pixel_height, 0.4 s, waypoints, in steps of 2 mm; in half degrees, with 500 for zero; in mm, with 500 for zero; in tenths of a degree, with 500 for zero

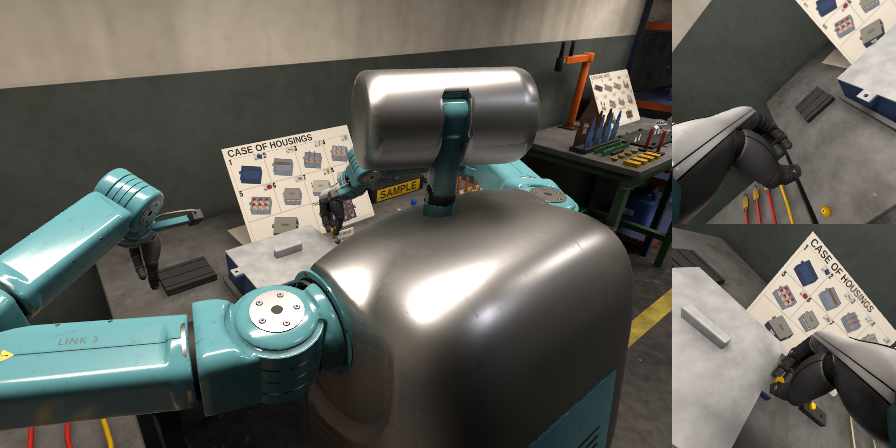R -9 486 898, 0 100 0, -56 0 83, 7, tips 15 35 124, 21 57 125, 4 57 125. L -334 431 617, -1 100 1, 56 1 -83, 26, tips 15 -26 124, 21 -67 125, 4 -67 125. Base. Camera 1463, 0 47 88, 100 0 0

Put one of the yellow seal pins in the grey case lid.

R332230485500500500493t501512496i499492497m501496499 L150275516500499500499t500500500i500500500m500500500 B500500500
